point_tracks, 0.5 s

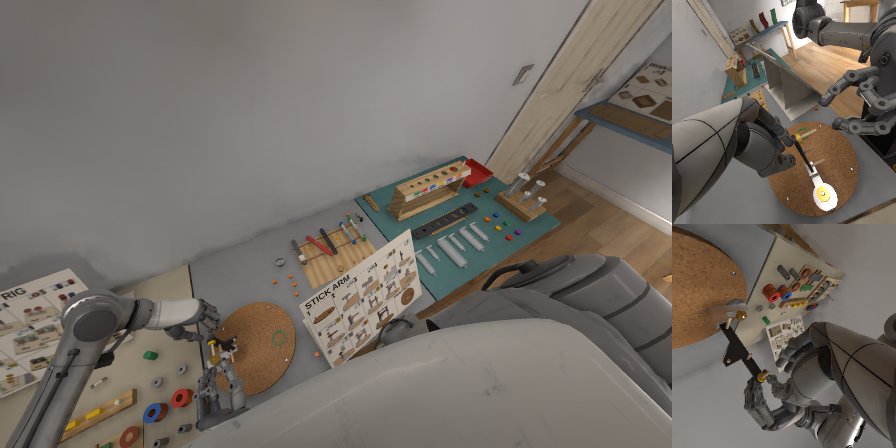R -279 343 526, -47 -70 54, -80 59 7, 24, tips 15 30 134, 26 71 135, 7 71 135, -11 43 71. L -342 288 583, 10 75 66, -88 37 -30, 11, tips 16 -37 134, 24 -64 135, 7 -64 135, -11 -65 131. Base. Head -24 52. Camera 851, 0 -61 -79
0: (227.1, 430.0, 0.462)
1: (223.3, 363.7, 0.524)
2: (208.9, 374.1, 0.527)
3: (0.015, 0.030, 0.134)
4: (0.026, 0.071, 0.135)
5: (0.007, 0.071, 0.135)
6: (-0.011, 0.043, 0.071)
10: (177.9, 310.9, 0.504)
11: (197.4, 336.6, 0.578)
12: (209.9, 330.4, 0.588)
13: (0.016, -0.037, 0.134)
14: (0.024, -0.064, 0.135)
15: (0.007, -0.064, 0.135)
16: (-0.011, -0.065, 0.131)
base: (0.000, 0.000, 0.000)
head: (-0.420, 0.908)

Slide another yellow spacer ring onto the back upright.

0: (227.1, 430.0, 0.462)
1: (228.7, 359.9, 0.523)
2: (203.6, 377.9, 0.528)
3: (0.010, -0.005, 0.135)
4: (0.020, 0.108, 0.136)
5: (0.006, 0.046, 0.094)
10: (177.9, 311.0, 0.504)
11: (197.4, 336.7, 0.578)
12: (209.8, 330.6, 0.587)
13: (0.017, -0.037, 0.134)
